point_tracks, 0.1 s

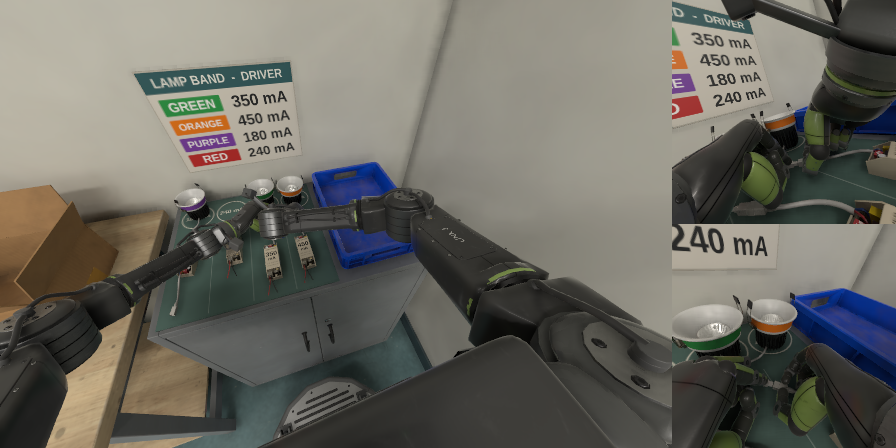R -161 -4 734, -37 36 86, 60 -61 52, 1, tips 17 35 107, 19 55 108, 6 46 62, -10 43 56, -22 42 51. L -195 -19 728, 58 15 80, -18 98 -6, 0, tips 21 -44 80, 17 -52 126, 6 -43 75, -10 -40 66, -22 -39 60. Base. Head -20 48. Camera 1446, 0 -67 -74
0: (293.4, 205.9, 0.631)
1: (283.5, 223.6, 0.728)
2: (288.0, 219.8, 0.739)
3: (0.017, 0.035, 0.107)
4: (0.019, 0.055, 0.108)
5: (0.006, 0.046, 0.062)
6: (-0.010, 0.043, 0.056)
7: (-0.022, 0.042, 0.051)
10: (241.5, 209.9, 0.632)
11: (274.6, 220.2, 0.728)
12: (275.8, 214.2, 0.729)
13: (0.021, -0.044, 0.080)
14: (0.017, -0.052, 0.126)
15: (0.006, -0.043, 0.075)
16: (-0.010, -0.040, 0.066)
17: (-0.022, -0.039, 0.060)
base: (0.000, 0.000, 0.000)
head: (-0.342, 0.841)

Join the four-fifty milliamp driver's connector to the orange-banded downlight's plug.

0: (292.6, 205.6, 0.635)
1: (282.9, 223.1, 0.732)
2: (287.4, 219.4, 0.743)
3: (0.019, 0.053, 0.095)
4: (0.023, 0.037, 0.095)
6: (-0.011, 0.044, 0.056)
7: (-0.021, 0.041, 0.051)
10: (243.4, 213.7, 0.643)
11: (275.3, 224.1, 0.739)
12: (276.5, 218.1, 0.741)
13: (0.022, -0.045, 0.081)
14: (0.019, -0.041, 0.122)
15: (0.006, -0.043, 0.074)
